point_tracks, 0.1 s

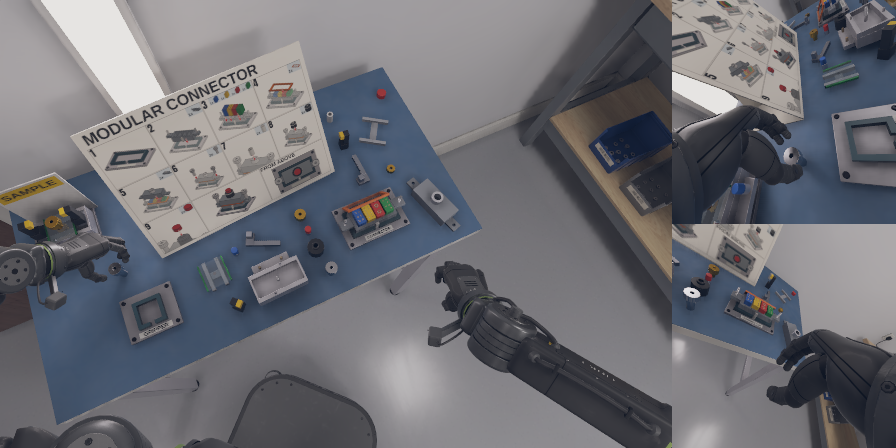R 195 121 748, -4 35 94, -4 -94 35, 30, tips 13 18 104, 20 61 105, 5 60 105, -8 34 56, -18 33 51. L -434 83 804, 2 47 88, -54 75 -39, 37, tips 13 -14 104, 20 -63 105, 5 -64 105, -8 -34 55, -18 -33 50. Base. Camera 1711, 4 -35 -94
0: (465.6, 274.6, 0.635)
1: (445.3, 304.1, 0.739)
2: (441.5, 276.6, 0.756)
3: (0.013, 0.018, 0.104)
4: (0.020, 0.061, 0.105)
5: (0.005, 0.060, 0.105)
6: (-0.008, 0.034, 0.056)
7: (-0.018, 0.033, 0.051)
10: (76.0, 238.7, 0.699)
11: (100.1, 277.5, 0.793)
12: (122.0, 254.4, 0.815)
13: (0.013, -0.014, 0.104)
14: (0.020, -0.063, 0.105)
15: (0.005, -0.064, 0.105)
16: (-0.008, -0.034, 0.055)
17: (-0.018, -0.033, 0.050)
base: (0.000, 0.000, 0.000)

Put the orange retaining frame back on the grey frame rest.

0: (465.8, 274.6, 0.635)
1: (445.3, 304.2, 0.739)
2: (441.6, 276.5, 0.756)
6: (-0.008, 0.034, 0.055)
7: (-0.017, 0.033, 0.050)
10: (71.0, 235.6, 0.684)
11: (96.0, 275.6, 0.779)
12: (118.6, 252.0, 0.801)
14: (0.020, -0.064, 0.105)
16: (-0.008, -0.034, 0.056)
